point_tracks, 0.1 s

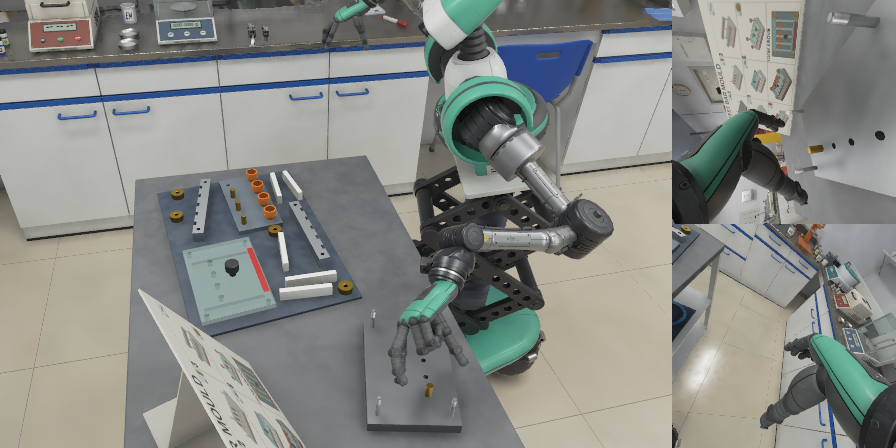R 30 -524 1716, -3 79 61, -100 -4 0, 96, tips 15 -12 123, 21 106 124, 4 106 125, -13 107 122, -28 104 102. L 154 232 942, 22 96 -16, 92 -14 38, 96, tips 15 12 123, 24 -104 125, 6 -105 126, -10 -40 65, -22 -39 59. Base. Camera 844, 3 -79 -61
0: (347.0, 3.2, 1.642)
1: (365.1, 45.6, 1.716)
2: (325.6, 44.2, 1.716)
3: (0.015, -0.012, 0.123)
4: (0.021, 0.106, 0.124)
5: (0.004, 0.106, 0.125)
6: (-0.013, 0.107, 0.122)
7: (-0.028, 0.104, 0.102)
10: (412.9, 293.7, 0.961)
11: (460.5, 358.4, 0.964)
12: (399.1, 375.4, 0.921)
13: (0.015, 0.012, 0.123)
14: (0.024, -0.104, 0.125)
15: (0.006, -0.105, 0.126)
16: (-0.010, -0.040, 0.065)
17: (-0.022, -0.039, 0.059)
base: (0.000, 0.000, 0.000)

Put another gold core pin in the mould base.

0: (346.9, 3.3, 1.642)
1: (365.0, 45.6, 1.716)
2: (325.6, 44.2, 1.716)
10: (411.3, 290.2, 0.961)
11: (456.5, 355.5, 0.964)
12: (399.5, 371.1, 0.923)
13: (0.015, 0.004, 0.124)
14: (0.024, -0.096, 0.125)
15: (0.006, -0.094, 0.125)
16: (-0.010, -0.040, 0.066)
17: (-0.021, -0.039, 0.059)
